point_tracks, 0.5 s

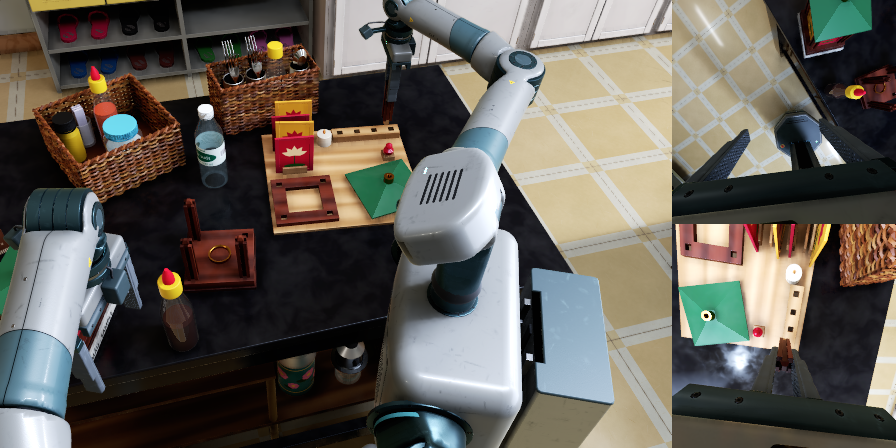R 142 -343 1686, -4 66 75, -16 -75 65, 23. L -317 167 920, -4 67 74, 16 -73 66, 128. Base. Camera 1188, 4 -66 -75
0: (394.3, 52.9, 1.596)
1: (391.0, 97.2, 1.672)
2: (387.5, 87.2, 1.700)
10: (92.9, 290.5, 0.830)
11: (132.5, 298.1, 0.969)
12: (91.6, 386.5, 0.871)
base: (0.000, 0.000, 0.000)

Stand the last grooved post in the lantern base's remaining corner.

0: (357.7, 72.7, 1.517)
1: (355.1, 115.5, 1.600)
2: (353.8, 110.4, 1.613)
10: (92.8, 290.6, 0.830)
11: (132.3, 297.9, 0.969)
12: (91.6, 386.4, 0.871)
